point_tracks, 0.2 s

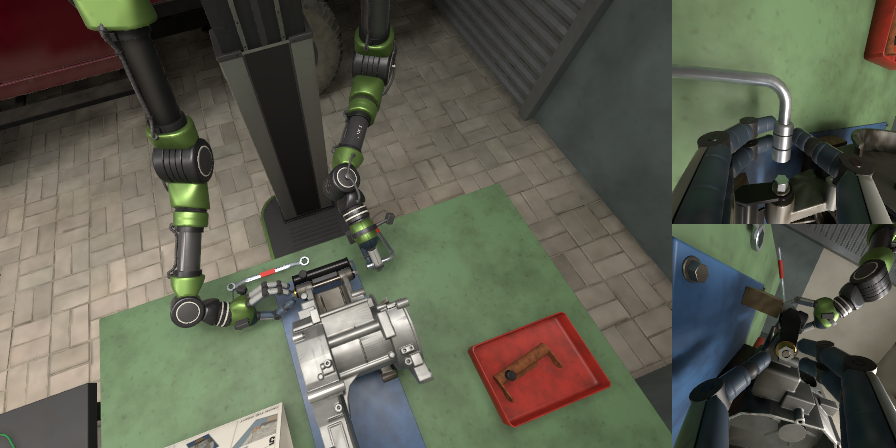R -125 186 828, 95 -31 10, -20 -79 -58, 30, tips 0 -24 146, 12 23 147, -12 23 146. L 104 104 853, 33 74 59, 27 53 -81, 14, tips 0 15 143, 12 -16 145, -12 -16 145. Base. Camera 1682, -5 -44 -90
0: (240.0, 311.9, 0.816)
1: (288.6, 302.2, 0.843)
2: (283.0, 289.4, 0.814)
3: (0.000, -0.024, 0.146)
4: (0.012, 0.023, 0.147)
5: (-0.012, 0.023, 0.146)
10: (362.1, 229.4, 0.782)
11: (377.2, 266.6, 0.839)
12: (372.5, 258.6, 0.866)
13: (0.000, 0.015, 0.143)
14: (0.012, -0.016, 0.145)
15: (-0.012, -0.016, 0.145)
base: (0.000, 0.000, 0.000)

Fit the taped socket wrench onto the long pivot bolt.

0: (240.0, 311.9, 0.816)
1: (288.6, 302.3, 0.843)
2: (283.0, 289.5, 0.814)
5: (-0.012, 0.022, 0.147)
10: (360.8, 229.5, 0.779)
11: (375.0, 265.8, 0.840)
12: (372.2, 261.0, 0.856)
13: (0.000, -0.007, 0.132)
14: (0.012, 0.002, 0.138)
15: (-0.012, 0.003, 0.138)
